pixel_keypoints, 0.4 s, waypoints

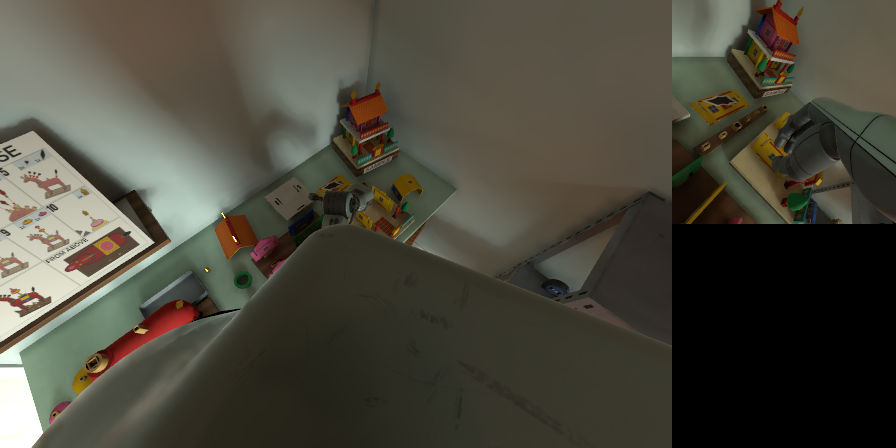R 66 -53 911, 4 44 90, 54 -77 35, 14, tips 20 39 149, 31 72 149, 8 73 150, -13 49 80. Base. Head -66 61. Camera 909, 0 -49 -87

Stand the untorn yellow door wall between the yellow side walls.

R507459485506492486507478489t500500500i500499500r500500500
